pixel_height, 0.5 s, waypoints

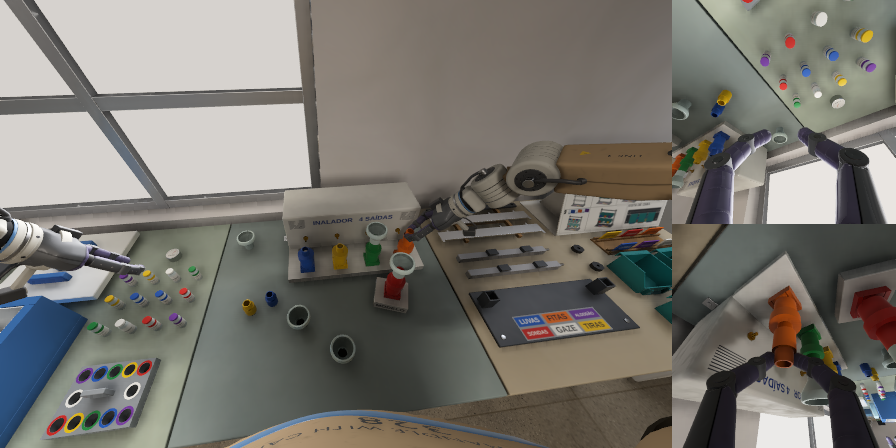R 211 468 427, -46 85 25, -49 0 -87, 16, tips 0 -17 146, 0 16 146. L -425 387 263, 17 91 38, -91 0 42, 30, tips 0 24 146, 0 -23 146. Base. Head -7 45. Camera 610, 0 72 70, 100 0 0

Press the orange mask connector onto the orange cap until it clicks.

R408236119500500500484t500518491i500475489 L128263222500500500501t500500500i500500500
